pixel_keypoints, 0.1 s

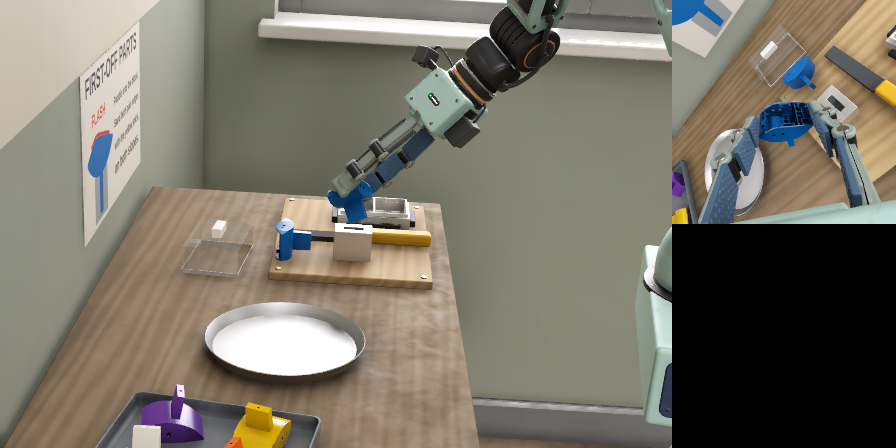R 32 -54 1460, -71 63 30, 43 6 90, 61. Base. Camera 1427, 5 -93 -36

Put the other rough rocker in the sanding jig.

R604365518519435518532431514 B500500500
